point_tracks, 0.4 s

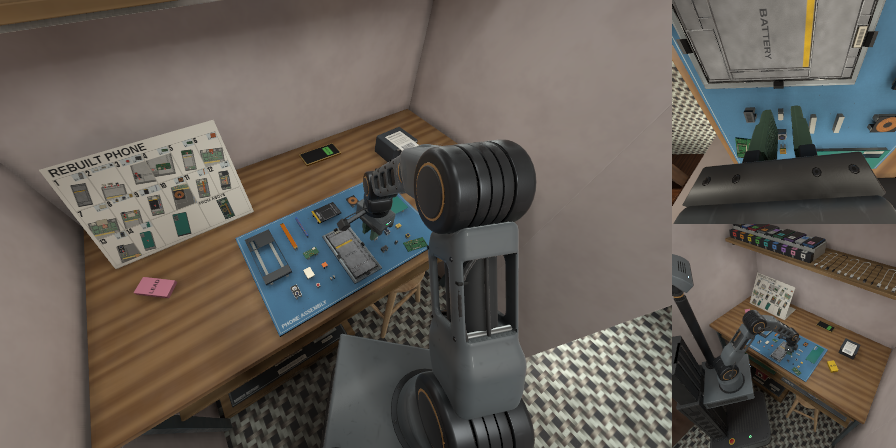R 106 21 783, 0 61 79, -64 -61 47, 20. Base. Head 10 53. Camera 696, 0 -61 -80
0: (375.9, 202.8, 0.688)
1: (375.8, 234.3, 0.774)
2: (366.3, 225.8, 0.792)
base: (0.000, 0.000, 0.000)
head: (0.168, 0.920)

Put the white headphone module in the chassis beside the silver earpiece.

0: (378.8, 205.1, 0.693)
1: (377.5, 236.7, 0.778)
2: (369.6, 227.3, 0.798)
